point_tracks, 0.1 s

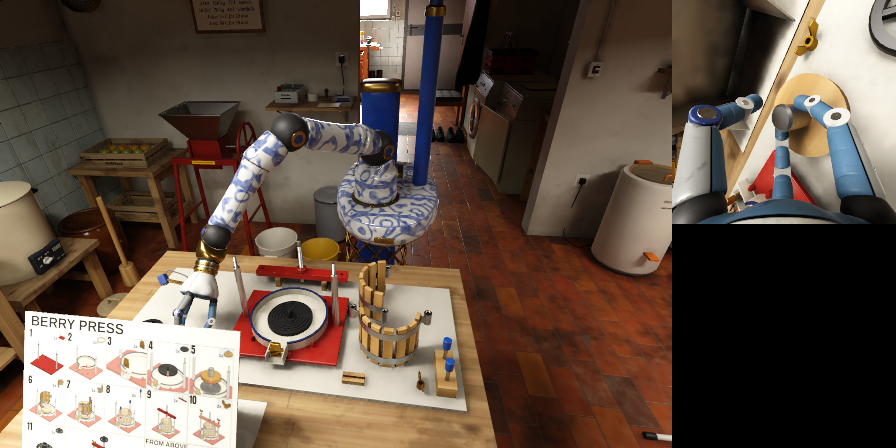R -357 265 895, -18 94 -30, 19 33 92, 38, tips 0 -36 147, 22 9 151, -20 8 150. Base. Camera 1545, -3 -86 -52
0: (200.6, 284.2, 0.931)
1: (179.3, 332.8, 0.869)
2: (192.9, 334.2, 0.922)
3: (0.000, -0.036, 0.147)
4: (0.022, 0.009, 0.151)
5: (-0.020, 0.008, 0.150)
base: (0.000, 0.000, 0.000)

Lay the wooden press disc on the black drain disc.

0: (200.6, 283.4, 0.931)
1: (181.1, 332.2, 0.875)
2: (191.1, 333.2, 0.915)
4: (0.006, 0.005, 0.145)
5: (-0.004, 0.004, 0.145)
